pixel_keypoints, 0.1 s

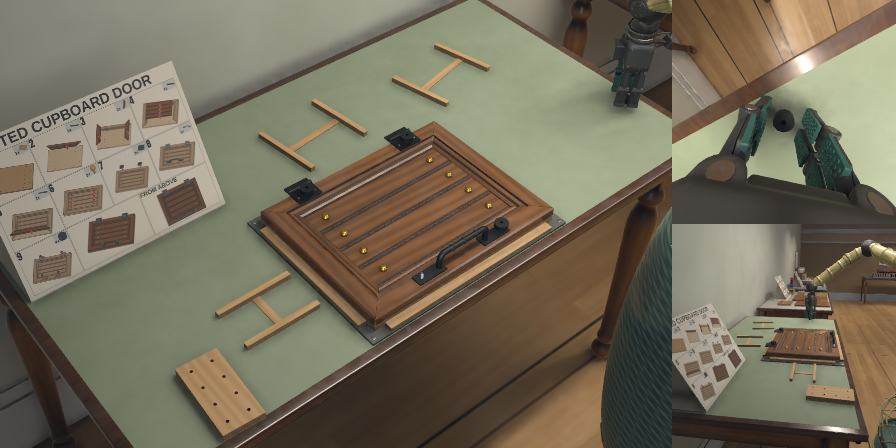R 644 -293 2204, -1 71 70, -11 70 -71, 42. Base. Camera 1361, 1 -71 -70

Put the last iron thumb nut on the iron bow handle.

R797237501785298496787311506 B500500500
